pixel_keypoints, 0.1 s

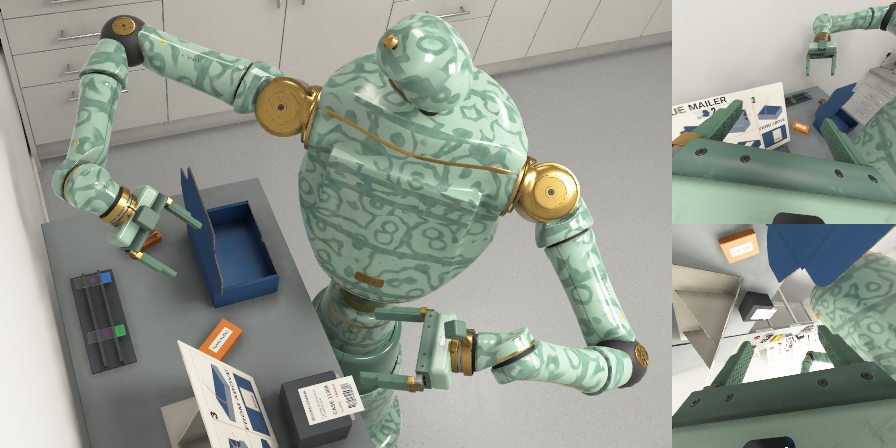R -278 42 1332, 68 52 51, 38 -85 37, 90. L 62 188 1154, -96 -3 29, 22 -72 66, 110. Base. Camera 1435, 15 -59 -80

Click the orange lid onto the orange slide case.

R298498487342589484360512499 L615688500 B500500500
